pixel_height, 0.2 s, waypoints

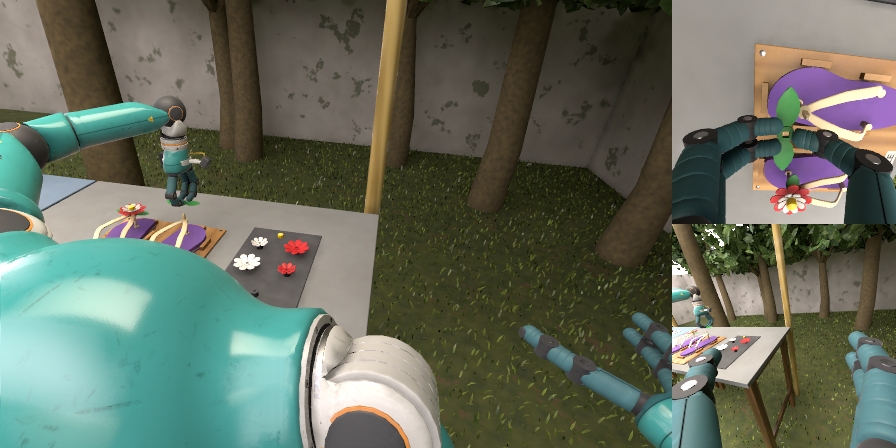R 301 295 289, -20 7 98, 98 8 19, 126, tips 0 -75 146, 12 74 147, -12 74 147. L -375 455 854, 1 100 -5, -10 -5 -99, 8, tips 0 16 130, 12 -9 130, -12 -9 131. Base. Camera 551, 3 50 86, 100 -6 0

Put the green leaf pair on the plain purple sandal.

L183209086488502503492t500497498i500502499m500503498 B500500500
